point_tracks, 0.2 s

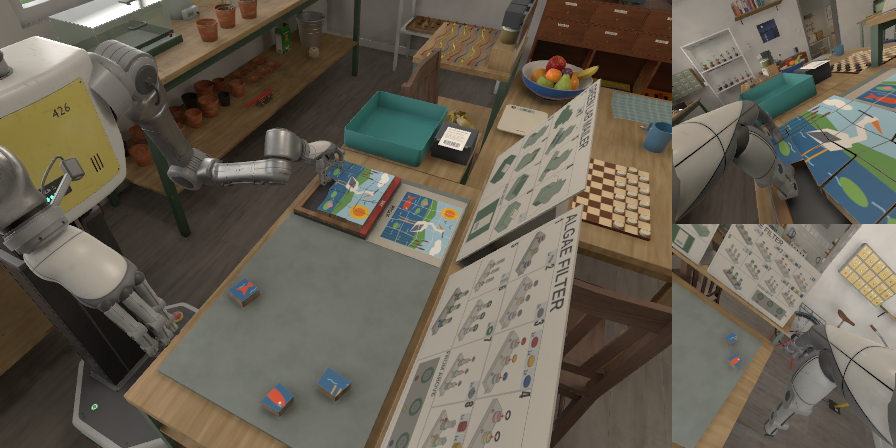R -275 121 573, -1 71 70, 89 33 -32, 104, tips 9 -10 133, 25 112 135, 7 113 135, -11 113 131. L -3 -149 1273, 33 64 70, -57 72 -39, 24, tips 15 -23 122, 17 -78 124, 7 -48 68, -11 -47 60. Base. Camera 835, 1 -71 -70
0: (97.5, 254.3, 0.489)
1: (99.1, 295.2, 0.593)
2: (166.5, 331.4, 0.554)
3: (0.009, -0.010, 0.133)
4: (0.025, 0.112, 0.135)
5: (0.007, 0.113, 0.135)
6: (-0.011, 0.113, 0.131)
10: (319.8, 142.6, 1.189)
11: (329.7, 178.3, 1.264)
12: (338.2, 168.4, 1.281)
13: (0.015, -0.023, 0.122)
14: (0.017, -0.078, 0.124)
15: (0.007, -0.048, 0.068)
16: (-0.011, -0.047, 0.060)
base: (0.000, 0.000, 0.000)

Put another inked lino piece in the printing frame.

0: (97.4, 254.4, 0.489)
1: (98.9, 295.2, 0.593)
2: (166.4, 331.5, 0.553)
10: (319.8, 140.7, 1.185)
11: (329.6, 176.9, 1.260)
12: (338.5, 166.4, 1.278)
13: (0.015, -0.020, 0.122)
14: (0.017, -0.081, 0.124)
